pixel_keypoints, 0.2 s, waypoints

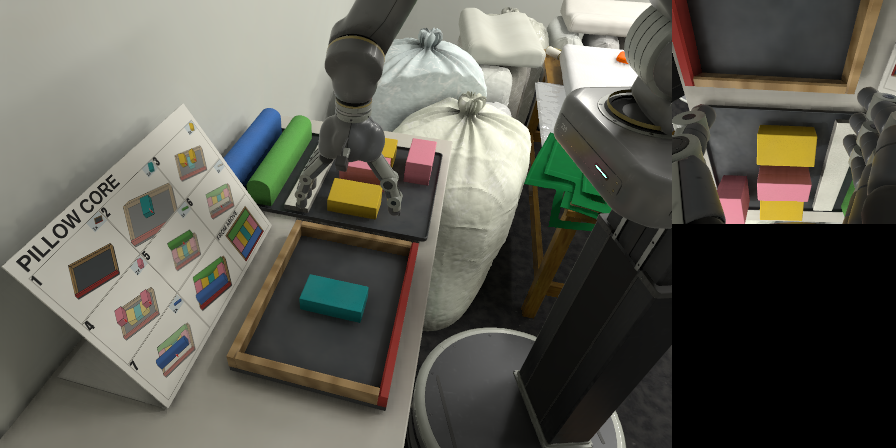R 25 -51 890, -2 75 67, -97 -19 18, 151, tips 0 -88 176, 30 86 178, 0 86 178, -30 86 178. Base. Camera 1572, 2 -75 -66

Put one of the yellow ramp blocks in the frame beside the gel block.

R520354555560444550475421550t500499501i500501500m500500500r500500500 B500500500
